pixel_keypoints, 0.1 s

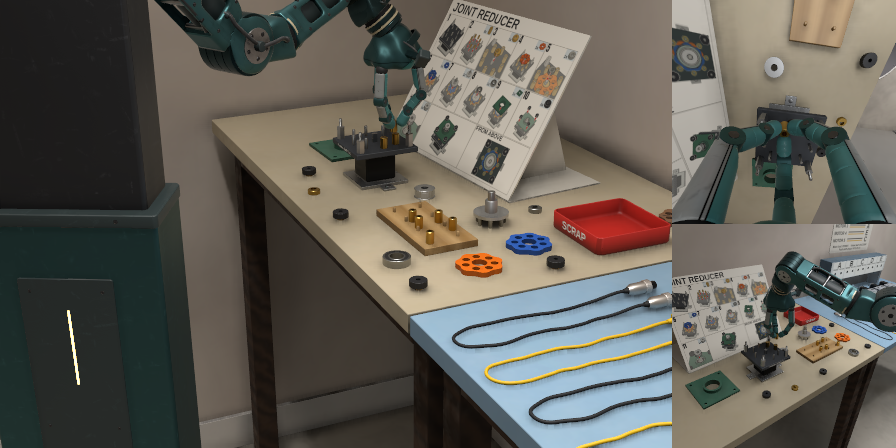R 99 -182 1766, 3 93 37, -100 2 3, 9, tips 0 -12 152, 11 7 152, -11 7 153. Base. Camera 1477, -3 -93 -38

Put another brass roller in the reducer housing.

R557221520563322520551322520t500504499i496497498m504497498 B500500500
